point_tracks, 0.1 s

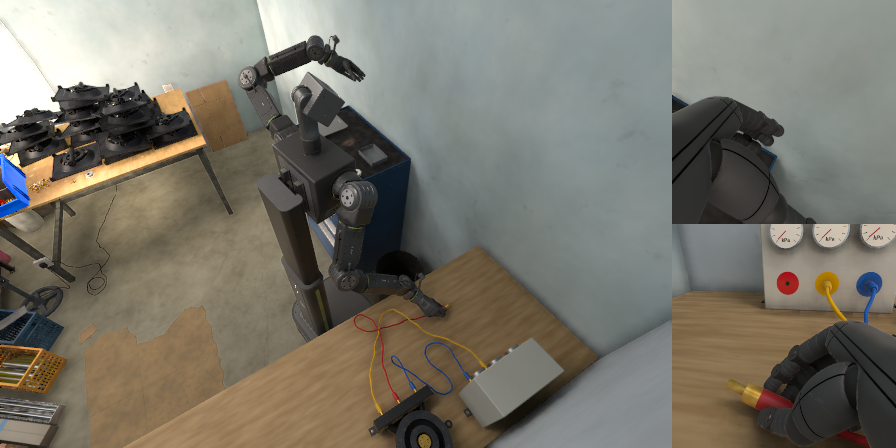R 444 353 1324, 77 32 55, 31 56 -77, 10, tips 13 26 105, 21 48 105, 4 48 104, -8 34 48, -18 34 43. L 92 -601 1298, 70 71 3, -42 45 -79, 81, tips 13 10 103, 18 -89 104, 3 -89 105, -11 -90 102, -24 -88 86. Base. Camera 1296, -8 -63 -77
0: (423.7, 302.7, 1.258)
1: (439.6, 305.2, 1.335)
2: (443.7, 310.7, 1.312)
3: (0.013, 0.026, 0.105)
4: (0.021, 0.048, 0.105)
5: (0.004, 0.048, 0.104)
6: (-0.008, 0.034, 0.048)
7: (-0.018, 0.034, 0.043)
10: (336.9, 54.2, 1.294)
11: (352.8, 76.8, 1.259)
12: (361.8, 74.7, 1.338)
13: (0.013, 0.010, 0.103)
14: (0.018, -0.089, 0.104)
15: (0.003, -0.089, 0.105)
16: (-0.011, -0.090, 0.102)
17: (-0.024, -0.088, 0.086)
base: (0.000, 0.000, 0.000)

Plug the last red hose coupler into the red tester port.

0: (429.3, 301.9, 1.231)
1: (445.8, 304.7, 1.306)
2: (448.3, 308.8, 1.292)
3: (0.014, 0.048, 0.096)
4: (0.018, 0.036, 0.100)
5: (0.004, 0.040, 0.100)
6: (-0.008, 0.035, 0.048)
10: (337.1, 54.2, 1.294)
11: (353.0, 76.8, 1.258)
12: (362.0, 74.7, 1.338)
